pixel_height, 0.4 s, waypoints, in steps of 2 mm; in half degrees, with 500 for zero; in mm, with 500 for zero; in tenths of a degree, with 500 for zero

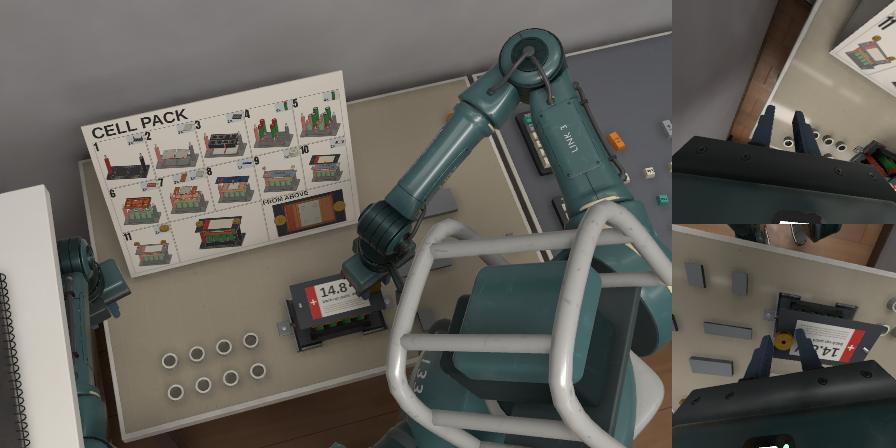R 82 1238 497, -1 100 -1, -78 -1 -62, 33. L -346 1226 438, 0 100 -1, 86 0 50, 26. Base. Camera 2144, 1 90 44, 100 -2 0

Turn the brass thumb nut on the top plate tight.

R373283453501397500500 L102315459
